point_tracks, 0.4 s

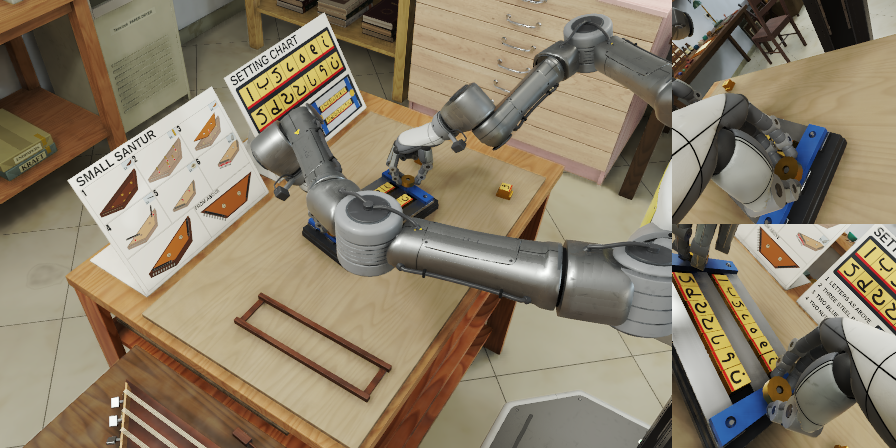R 168 -106 1472, 0 72 69, -96 -19 20, 22, tips 16 32 134, 28 71 135, 8 69 135, -11 44 64. L -4 7 1355, 2 74 68, -99 9 -7, 22, tips 15 -30 133, 27 -67 135, 5 -69 135, -11 -45 64. Base. Camera 1843, 0 -72 -70
0: (412.4, 134.3, 1.389)
1: (417.2, 178.7, 1.468)
2: (399.3, 175.5, 1.476)
3: (0.016, 0.032, 0.134)
4: (0.028, 0.071, 0.135)
5: (0.008, 0.069, 0.135)
6: (-0.011, 0.044, 0.064)
10: (332.0, 181.9, 1.274)
11: (323.3, 227.0, 1.354)
12: (342.9, 225.2, 1.357)
13: (0.015, -0.030, 0.133)
14: (0.027, -0.067, 0.135)
15: (0.005, -0.069, 0.135)
16: (-0.011, -0.045, 0.064)
base: (0.000, 0.000, 0.000)

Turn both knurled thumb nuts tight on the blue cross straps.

0: (412.6, 134.7, 1.388)
1: (413.6, 179.2, 1.466)
2: (402.9, 175.7, 1.476)
3: (0.021, 0.074, 0.114)
4: (0.023, 0.047, 0.126)
5: (0.006, 0.049, 0.125)
6: (-0.011, 0.046, 0.061)
10: (332.5, 181.5, 1.274)
11: (327.2, 225.4, 1.356)
12: (339.4, 226.1, 1.354)
13: (0.019, -0.069, 0.115)
14: (0.023, -0.048, 0.127)
15: (0.005, -0.050, 0.125)
16: (-0.011, -0.045, 0.061)
